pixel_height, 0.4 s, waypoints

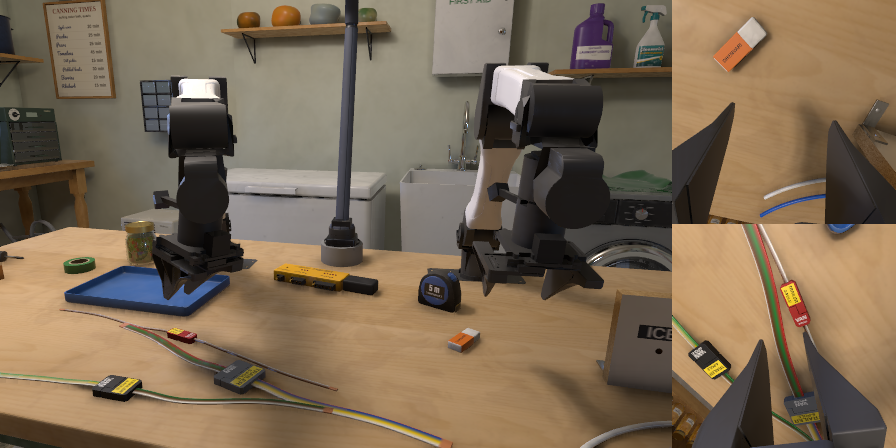R -234 246 600, -15 99 2, 62 8 78, 30. L 247 228 558, 0 99 12, 99 2 -11, 75. Camera 333, 0 24 97, 100 0 0

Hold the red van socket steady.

R191308058512476504500
